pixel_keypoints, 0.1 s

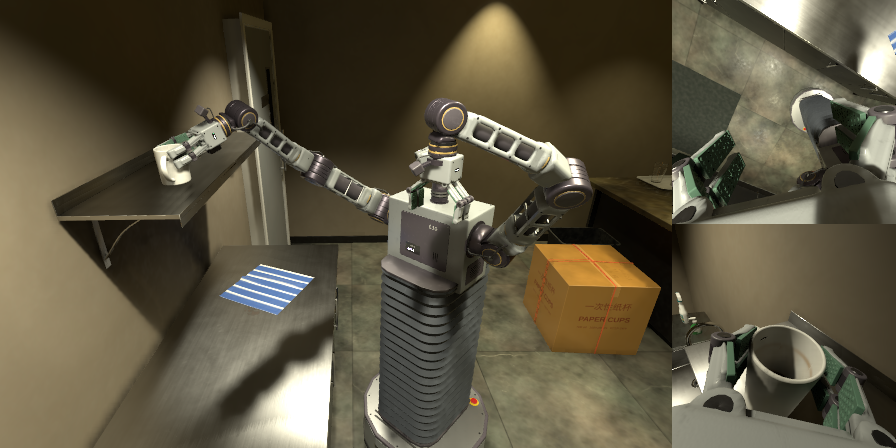R -439 -183 1030, -72 57 -40, -63 -29 72, 78. L 246 -25 940, 3 91 41, -69 -28 67, 112. Camera 944, -3 -91 -41

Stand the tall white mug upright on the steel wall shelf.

R374368502340403512331396493 L603412500577473500624494500
